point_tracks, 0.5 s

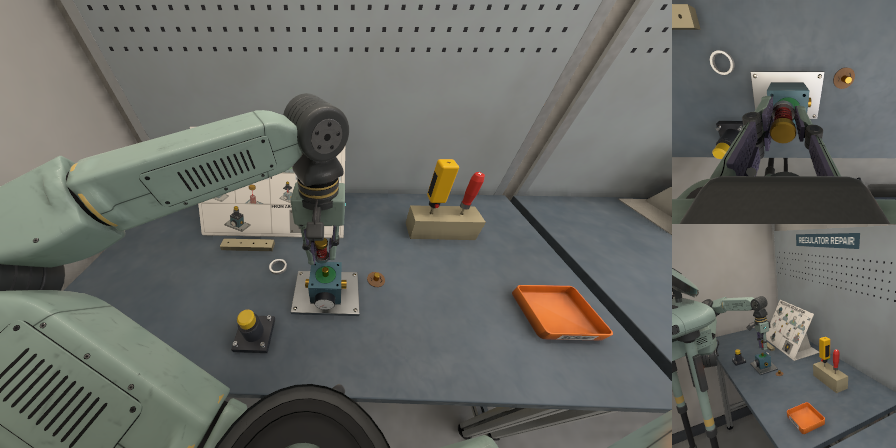R -28 55 465, 0 73 68, 100 2 -2, 27. Base. Camera 484, 0 -74 -67
0: (318.5, 203.1, 0.383)
1: (309.5, 249.5, 0.465)
2: (332.8, 250.2, 0.464)
base: (0.000, 0.000, 0.000)

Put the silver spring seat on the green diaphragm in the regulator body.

0: (322.1, 214.2, 0.380)
1: (313.8, 259.5, 0.461)
2: (335.0, 260.1, 0.460)
